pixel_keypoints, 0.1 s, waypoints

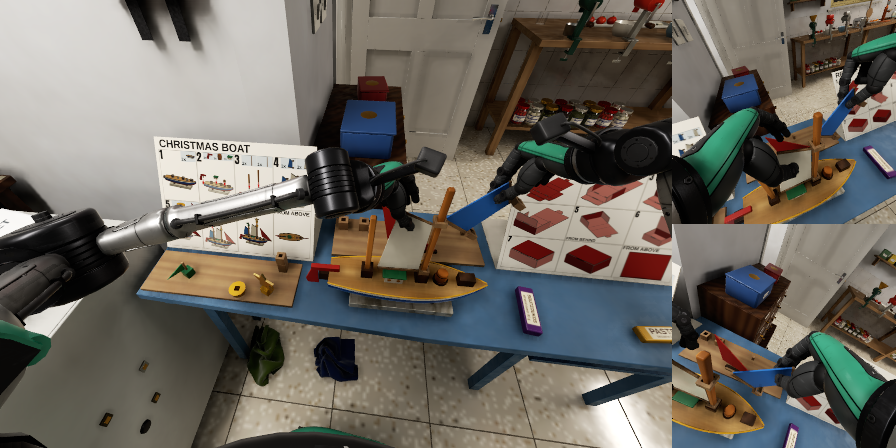R 285 -53 493, -21 57 79, 12 -79 60, 0, tips 15 39 124, 23 51 126, 5 53 125, -10 43 56, -22 42 51. L 127 -24 490, 52 55 65, -17 81 -56, 42, tips 15 -17 124, 24 -74 125, 8 -74 125, -10 -40 63, -22 -39 56. Base. Head 12 45. Camera 633, -1 -68 -73

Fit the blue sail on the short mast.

R674342501635441500633425506t502518493i497489496m500492496r500500500l501498502 L522399487553502475555446500t500510500i499490500m499489500r500500502l501501503 B500500500
